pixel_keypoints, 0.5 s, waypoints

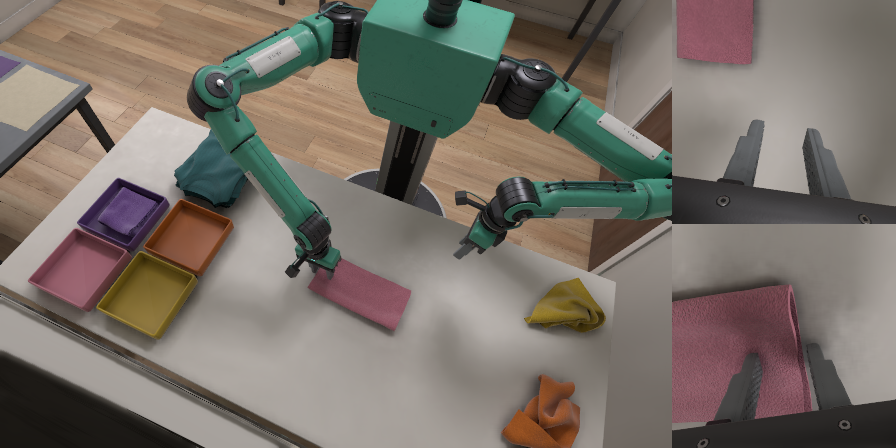R -37 132 1116, 9 56 82, -88 -33 33, 39. L 310 59 983, -29 52 80, 51 -62 59, 34. Base. Camera 1049, 4 -50 -86

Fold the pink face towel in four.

R482538500495575501480565498 L653496500628524500621545500
